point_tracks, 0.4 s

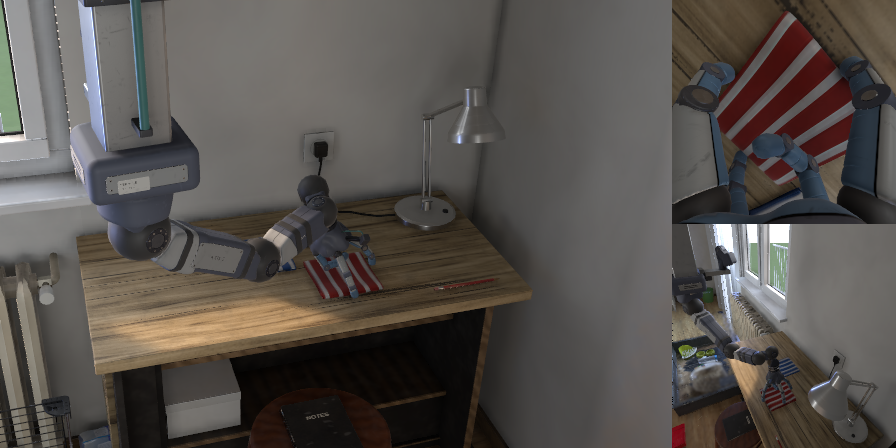R 14 120 2079, 26 78 57, -91 40 -13, 42, tips 0 -78 147, 85 -1 146, 0 -21 94, -90 0 144. Base. Camera 1171, 4 -86 -51
0: (327.7, 234.2, 2.010)
1: (352.4, 267.3, 2.082)
2: (329.3, 277.6, 2.075)
3: (0.000, -0.078, 0.147)
4: (0.085, -0.001, 0.146)
5: (0.000, -0.021, 0.094)
6: (-0.090, 0.000, 0.144)
base: (0.000, 0.000, 0.000)

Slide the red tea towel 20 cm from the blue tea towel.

0: (327.5, 234.0, 2.011)
1: (352.1, 267.0, 2.084)
2: (329.2, 277.2, 2.076)
3: (0.000, -0.077, 0.147)
4: (0.071, 0.000, 0.150)
6: (-0.078, 0.000, 0.149)
base: (0.095, -0.023, -0.002)
